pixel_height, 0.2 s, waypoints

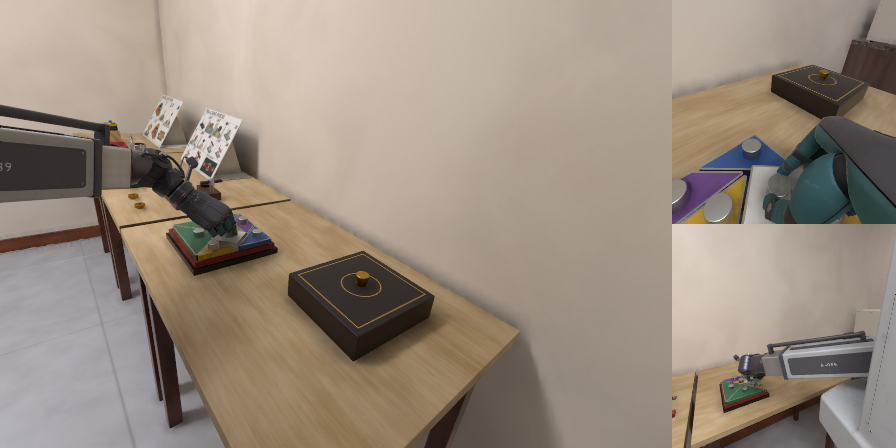R -241 376 759, 23 85 47, 90 0 -44, 5, tips 16 29 122, 15 64 123, 7 33 70, -8 28 64, -17 31 56. Base. Camera 448, 4 40 92, 99 -11 0

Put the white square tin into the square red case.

R228232063500500500495t501516494i503484496m500500501r500500499l501499501 B501500500
